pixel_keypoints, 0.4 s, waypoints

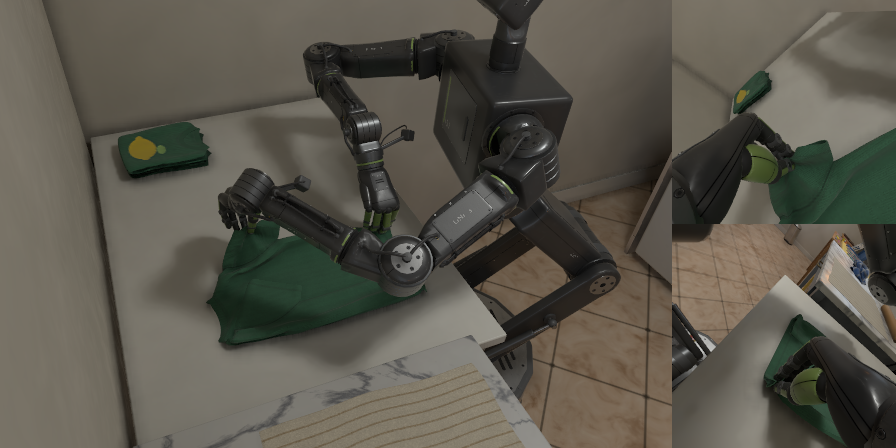R 105 2 1314, -4 72 69, 38 65 -66, 0, tips 14 41 125, 21 53 126, 4 52 126, -13 47 122, -27 49 110. L -184 2 1235, -6 69 72, 37 68 -63, 0, tips 15 -38 125, 22 -50 126, 6 -50 125, -13 -47 122, -28 -49 109. Base. Camera 899, 2 -75 -66

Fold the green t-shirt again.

R554441485546496488550505488t506539479i498477489m501490495r500500500l500500500 L415445453418511460416500460t505461479i496523489m499510494r500500500l500499500 B500500500
